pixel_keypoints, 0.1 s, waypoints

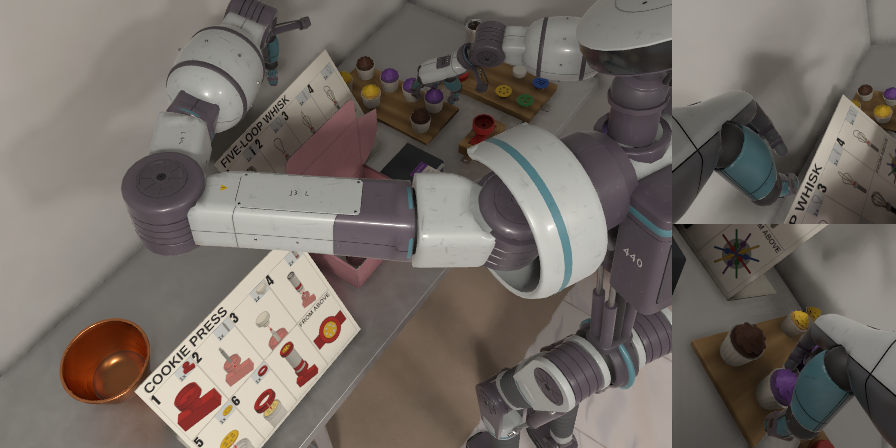R 264 -342 1822, 8 38 92, -97 -17 15, 44, tips 21 14 153, 21 102 154, 9 55 92. L -145 -336 1487, 11 58 81, 28 76 -59, 14, tips 22 -33 153, 23 -82 154, 9 -54 93. Base. Camera 2159, -10 -58 -81

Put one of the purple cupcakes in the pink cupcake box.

R599270499607310500587306499t500507500i500492500m500500499 L423204500436280498431262501t500500500i500500500m500500500 B500500500
